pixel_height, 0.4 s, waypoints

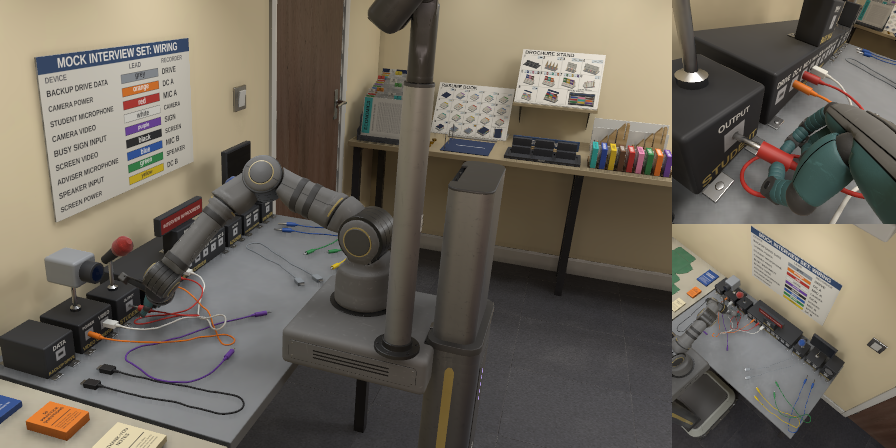R -429 779 1371, -49 86 12, 24 0 97, 4, tips 15 27 90, 15 48 92, 5 38 52. Base. Camera 806, 1 36 93, 100 -4 0

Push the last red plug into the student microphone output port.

R142311028500500500496t500507497i501492495m500500500 B500500500
